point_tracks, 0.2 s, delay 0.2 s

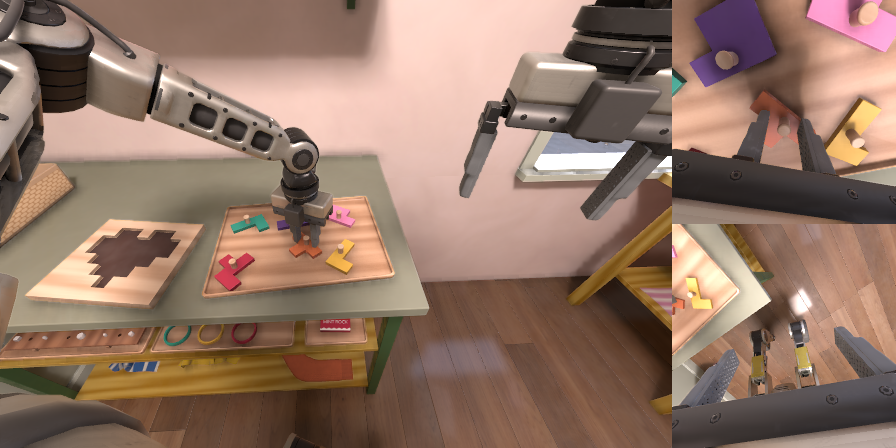R 204 -32 268, 0 74 68, 95 21 -23, 110. L -66 32 560, 0 73 68, 93 24 -26, 34. Base. Camera 1251, 0 -74 -68
0: (611.3, 60.6, 0.187)
1: (462.3, 182.4, 0.283)
2: (600.8, 205.3, 0.253)
10: (300.4, 193.3, 0.479)
11: (316.3, 240.6, 0.553)
12: (294.5, 234.3, 0.567)
base: (0.000, 0.000, 0.000)

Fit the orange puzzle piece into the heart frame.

0: (611.3, 60.8, 0.187)
1: (462.3, 182.5, 0.283)
2: (600.8, 205.3, 0.253)
10: (300.3, 192.9, 0.478)
11: (311.3, 238.8, 0.556)
12: (299.2, 235.4, 0.563)
